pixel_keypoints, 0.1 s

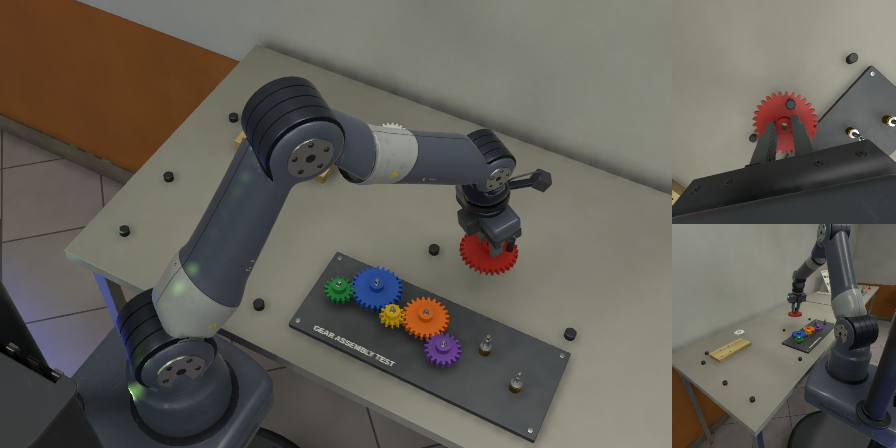R 250 29 1332, 19 53 83, 46 70 -55, 22. Base. Camera 1177, 0 -62 -78

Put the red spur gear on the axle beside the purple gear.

R651508474650559471657572481 B500500500
